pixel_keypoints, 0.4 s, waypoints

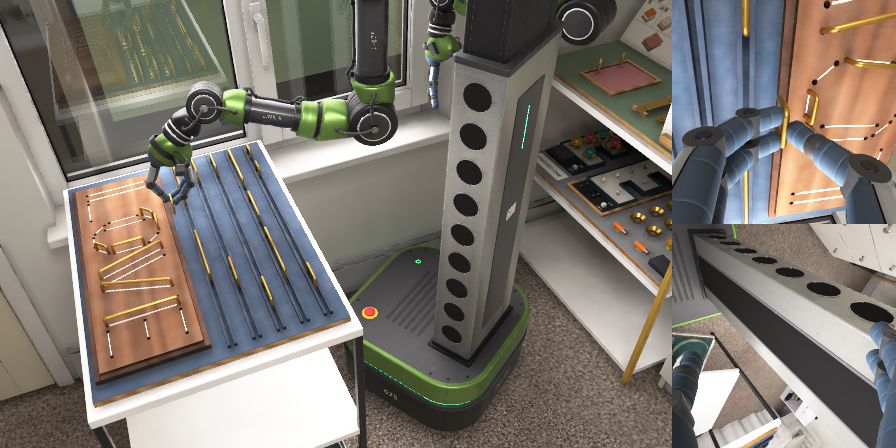R 309 -337 1622, 37 93 0, 69 -27 -67, 126, tips 0 -75 146, 12 74 147, -12 74 147. L -362 -62 1404, -14 79 60, -92 12 -37, 1, tips 0 10 145, 12 -8 146, -12 -8 146. Base. Camera 1754, -5 -75 -67

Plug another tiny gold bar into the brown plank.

R602235500 L260412473261482475269481473t500491496i500509496m500509496 B500500500
